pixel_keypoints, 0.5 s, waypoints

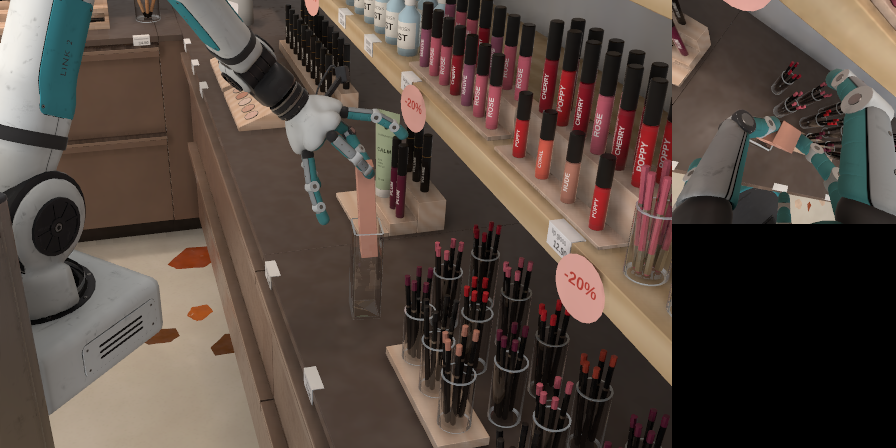R 42 -91 1401, 69 60 39, -13 64 -76, 84, tips 0 -21 146, 80 -26 147, 11 17 147, -64 88 136, -106 -35 135. Camera 874, 1 -88 -48

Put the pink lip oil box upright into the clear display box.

R480404527531450522525500531t500502499i500500500m499496498r500500500l500500500
